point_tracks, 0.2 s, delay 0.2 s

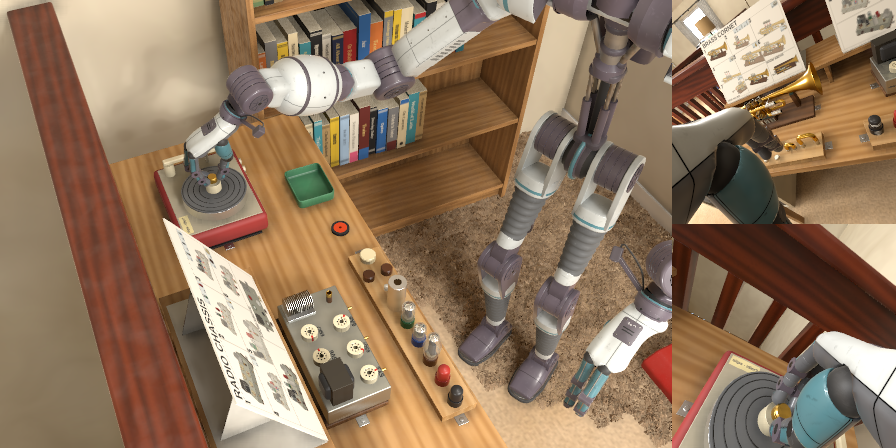R -298 -118 1790, 0 64 77, -97 20 -16, 14, tips 22 40 153, 33 75 154, 9 73 154. L 468 275 1342, 0 66 75, 68 -55 48, 119, tips 21 14 152, 30 -130 154, 6 -130 154. Base. Camera 1404, 0 -66 -75
0: (204.3, 137.7, 1.698)
1: (218.1, 172.8, 1.793)
2: (204.0, 175.4, 1.787)
3: (0.022, 0.040, 0.153)
4: (0.033, 0.075, 0.154)
5: (0.009, 0.073, 0.154)
10: (612.5, 339.2, 1.253)
11: (613.3, 351.1, 1.376)
12: (574.0, 401.2, 1.309)
13: (0.021, 0.014, 0.152)
14: (0.030, -0.130, 0.154)
15: (0.006, -0.130, 0.154)
base: (0.000, 0.000, 0.000)

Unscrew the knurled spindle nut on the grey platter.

0: (204.0, 137.5, 1.698)
1: (213.0, 171.8, 1.795)
2: (208.1, 177.1, 1.783)
3: (0.023, 0.054, 0.149)
4: (0.032, 0.069, 0.152)
5: (0.008, 0.067, 0.152)
10: (612.2, 339.7, 1.253)
11: (613.2, 351.5, 1.376)
12: (573.9, 401.7, 1.309)
